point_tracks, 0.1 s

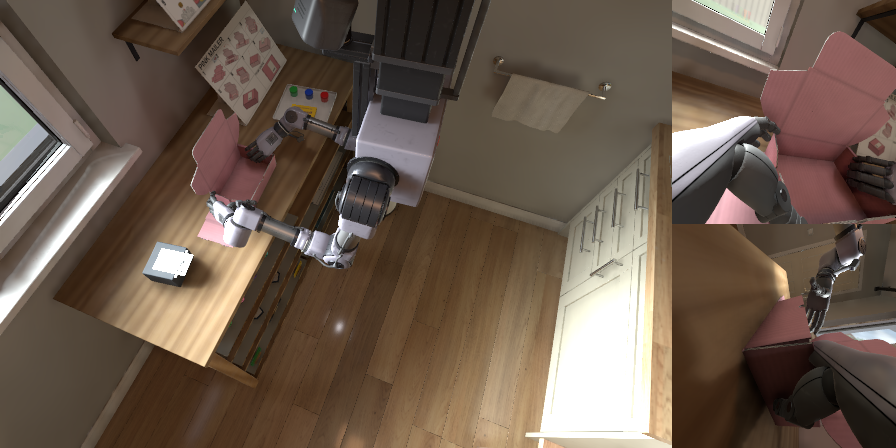R -314 -270 1573, -69 24 69, -34 73 -59, 9, tips 15 40 124, 22 64 124, 5 64 125, -12 66 122, -33 70 110. L -356 -90 1403, 24 -46 86, 97 16 -19, 96, tips 15 30 112, 28 -123 113, 5 -124 114, -18 -124 110, -43 -118 90. Base. Camera 1286, -2 -47 -88
0: (273.2, 143.2, 1.490)
1: (257.3, 152.4, 1.581)
2: (253.9, 156.9, 1.564)
3: (0.015, 0.040, 0.124)
4: (0.022, 0.064, 0.124)
5: (0.005, 0.064, 0.125)
6: (-0.012, 0.066, 0.122)
7: (-0.033, 0.070, 0.110)
10: (217.2, 212.3, 1.300)
11: (249.3, 200.0, 1.392)
12: (218.9, 195.1, 1.413)
13: (0.015, 0.030, 0.112)
14: (0.028, -0.123, 0.113)
15: (0.005, -0.124, 0.114)
16: (-0.018, -0.124, 0.110)
17: (-0.043, -0.118, 0.090)
base: (0.000, 0.000, 0.000)

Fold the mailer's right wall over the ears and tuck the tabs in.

0: (274.1, 144.8, 1.499)
1: (257.5, 154.4, 1.587)
2: (255.2, 157.6, 1.575)
3: (0.016, 0.046, 0.122)
4: (0.022, 0.063, 0.124)
5: (0.005, 0.064, 0.124)
6: (-0.012, 0.064, 0.121)
7: (-0.033, 0.068, 0.109)
10: (218.2, 211.6, 1.305)
11: (250.1, 199.3, 1.397)
12: (219.9, 194.4, 1.419)
15: (0.005, -0.125, 0.114)
16: (-0.018, -0.125, 0.110)
